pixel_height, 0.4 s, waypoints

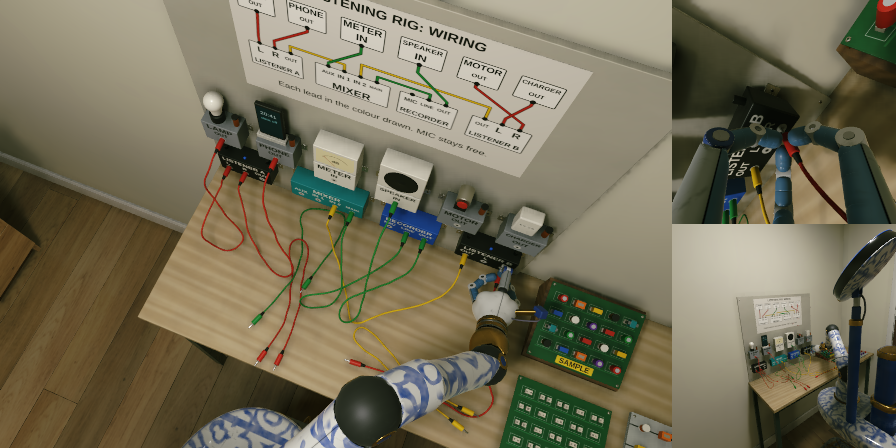R 373 1167 356, 32 45 83, -16 89 -42, 10, tips 0 -11 132, 12 7 134, -12 6 134. Base. Camera 1282, 1 93 38, 100 -1 0

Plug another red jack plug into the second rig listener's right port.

R500272117507500498490t500500500i493497495m507498496 B500500500
